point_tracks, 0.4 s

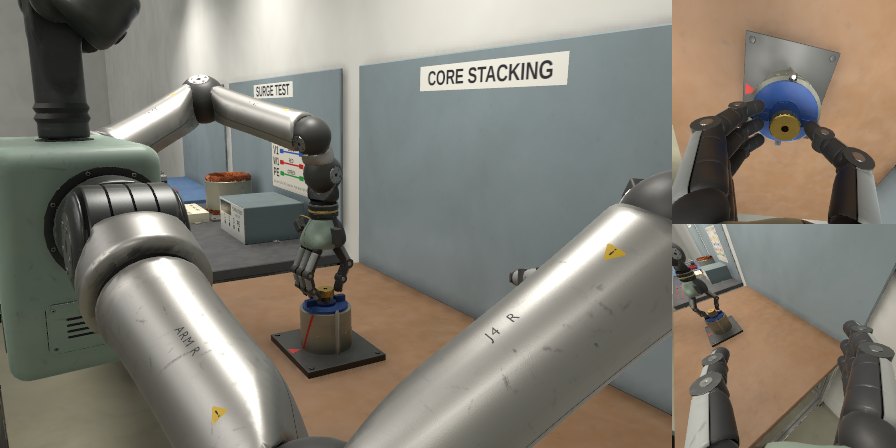R 287 67 629, 13 13 98, 99 7 -14, 126, tips 0 -75 145, 23 74 147, 0 74 147, -23 74 147. L -23 129 1130, 1 98 22, 83 -13 55, 47, tips 0 33 145, 23 -30 147, 0 -31 147, -23 -31 146. Base. Camera 499, -1 -98 -21
0: (628.8, 279.5, 0.511)
1: (521.2, 277.1, 0.639)
2: (656.7, 287.4, 0.619)
3: (0.000, -0.075, 0.145)
4: (0.023, 0.074, 0.147)
5: (0.000, 0.074, 0.147)
6: (-0.023, 0.074, 0.147)
10: (322.8, 229.0, 1.104)
11: (337.2, 283.2, 1.148)
12: (309.8, 289.5, 1.112)
13: (0.000, 0.033, 0.145)
14: (0.023, -0.030, 0.147)
15: (0.000, -0.031, 0.147)
16: (-0.023, -0.031, 0.146)
base: (0.000, 0.000, 0.000)

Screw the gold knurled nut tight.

0: (628.3, 279.0, 0.512)
1: (521.0, 276.9, 0.640)
2: (656.3, 287.0, 0.619)
10: (323.0, 229.5, 1.105)
11: (326.2, 281.6, 1.163)
12: (321.2, 292.2, 1.098)
14: (0.023, -0.031, 0.147)
15: (0.000, -0.031, 0.146)
